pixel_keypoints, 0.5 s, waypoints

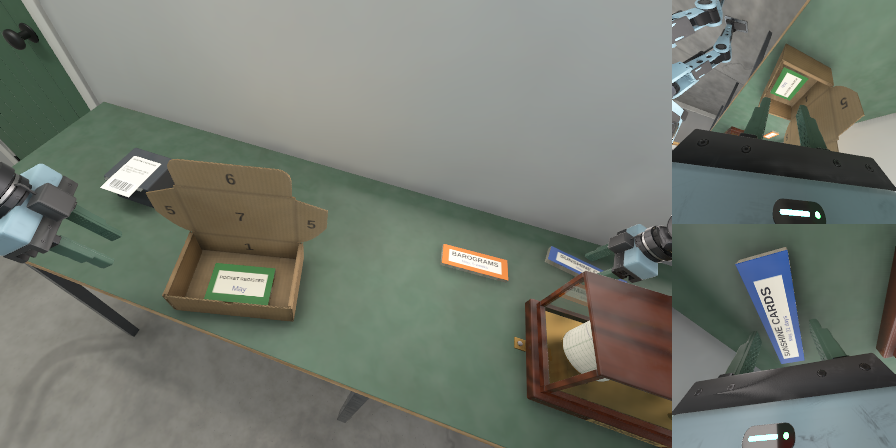R 588 102 737, -27 45 85, -53 67 -52, 68. L -339 33 471, 39 50 77, -15 -79 59, 38. Base. Camera 1500, 6 -59 -80

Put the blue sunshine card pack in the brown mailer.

R804539513750553502747582522 L176465499 B500500500
